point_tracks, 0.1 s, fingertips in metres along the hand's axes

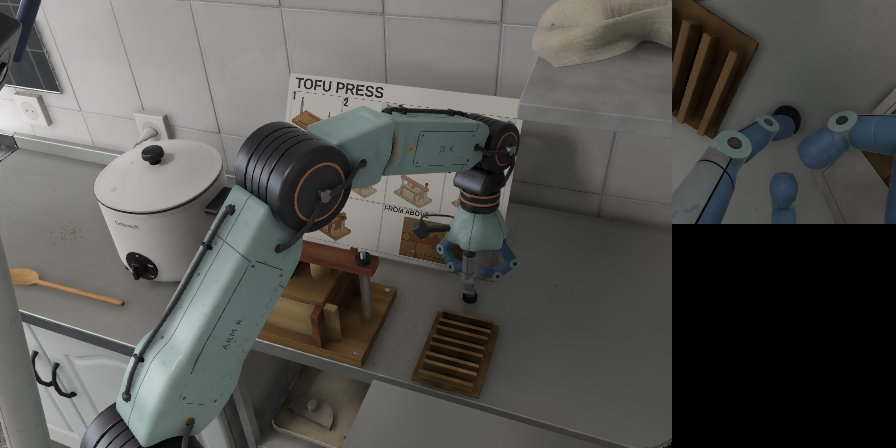R 219 106 1044, 1 89 45, 40 -42 81, 10, tips 0 0 146, 17 9 108, -16 9 108. Base. Camera 774, -9 -78 -63
0: (476.3, 222.1, 0.990)
1: (467.5, 292.5, 1.032)
2: (471.7, 283.4, 1.056)
3 thumb: (0.000, 0.000, 0.146)
4 index: (0.017, 0.009, 0.108)
5 middle: (-0.016, 0.009, 0.108)
base: (0.000, 0.000, 0.000)

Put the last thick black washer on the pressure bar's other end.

0: (487.9, 225.1, 0.983)
1: (478.8, 295.9, 1.025)
2: (482.8, 286.6, 1.050)
3 thumb: (0.000, 0.000, 0.147)
4 index: (0.017, 0.009, 0.109)
